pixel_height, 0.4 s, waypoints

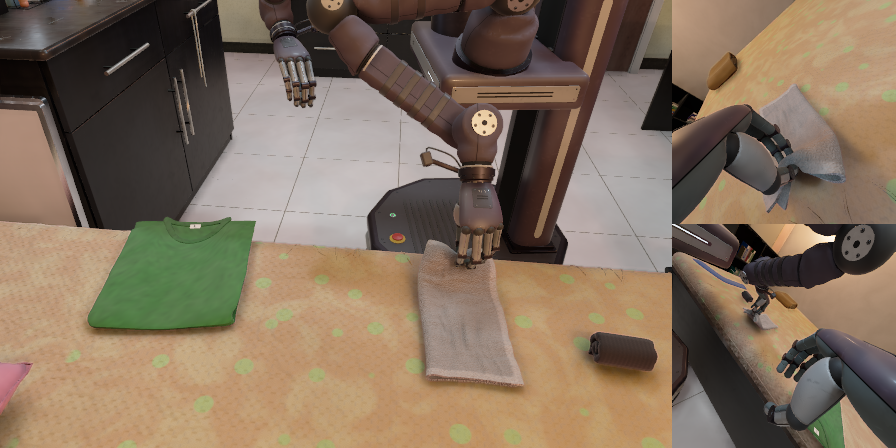R -77 470 1140, 10 96 -28, 33 -30 -90, 45, tips 15 12 140, 21 72 141, 4 72 140, -12 73 136, -27 75 121. L 242 620 733, 0 100 0, 3 0 100, 2, tips 15 -32 140, 21 -50 142, 3 -49 141, -13 -43 136, -28 -45 121. Camera 690, 0 59 81, 100 0 0

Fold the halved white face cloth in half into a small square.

R303099220500500500501t500500500i500501500m500500500l500500500 L466258109520497500498t504458480i497525487m502513494r500500500l500500500
